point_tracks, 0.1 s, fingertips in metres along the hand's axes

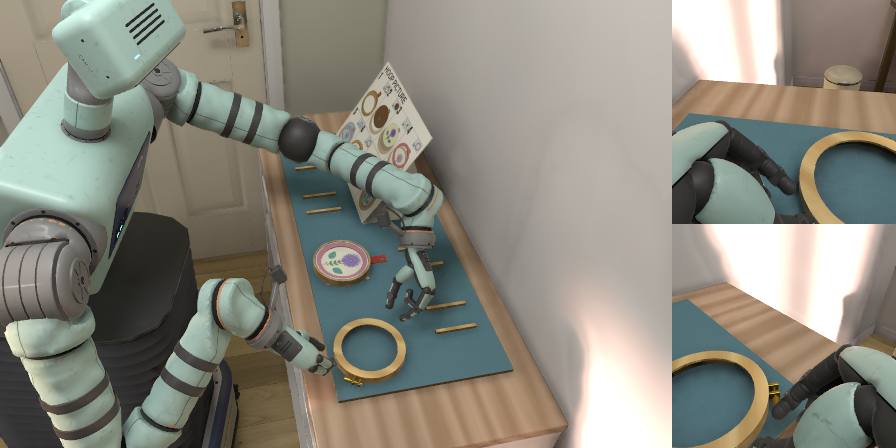R -18 217 994, 45 26 85, 60 62 -50, 9, tips 13 24 105, 13 55 105, 5 37 63. L 110 152 1064, -55 80 25, -68 -60 43, 10, tips 12 -24 104, 13 -56 105, 5 -37 62. Base. Camera 884, 1 -73 -68
0: (287.0, 347.5, 0.891)
1: (319.2, 346.9, 1.001)
2: (329.6, 359.9, 0.986)
3 thumb: (0.013, 0.024, 0.105)
4 index: (0.013, 0.055, 0.105)
5 middle: (0.005, 0.037, 0.063)
10: (436.3, 255.6, 1.034)
11: (390.6, 303.1, 1.070)
12: (402.8, 314.1, 1.058)
13 thumb: (0.012, -0.024, 0.104)
14 index: (0.013, -0.056, 0.105)
15 middle: (0.005, -0.037, 0.062)
base: (0.000, 0.000, 0.000)

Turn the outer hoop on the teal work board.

0: (287.0, 347.2, 0.892)
1: (319.4, 347.2, 1.002)
2: (329.6, 360.4, 0.987)
4 index: (0.014, 0.056, 0.105)
5 middle: (0.005, 0.036, 0.063)
10: (436.7, 256.2, 1.033)
11: (391.3, 303.9, 1.070)
12: (403.7, 315.0, 1.057)
13 thumb: (0.012, -0.023, 0.105)
14 index: (0.012, -0.056, 0.105)
